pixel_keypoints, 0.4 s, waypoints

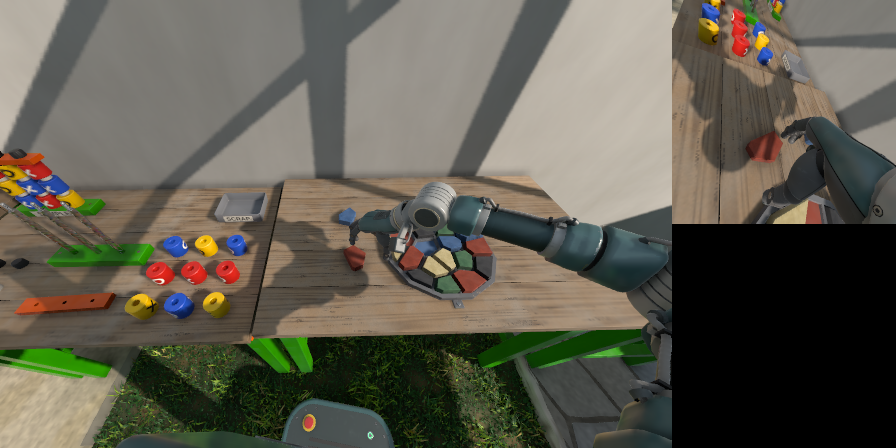R 90 62 597, 1 67 74, -81 -43 40, 81, tips 15 -1 125, 24 95 126, 6 95 125, -10 40 66, -21 39 60. Base. Camera 551, 0 -67 -74

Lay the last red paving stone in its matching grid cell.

R522493526529556513510521532t500501500i500500500m500500500r500501499l500500500 B500500500
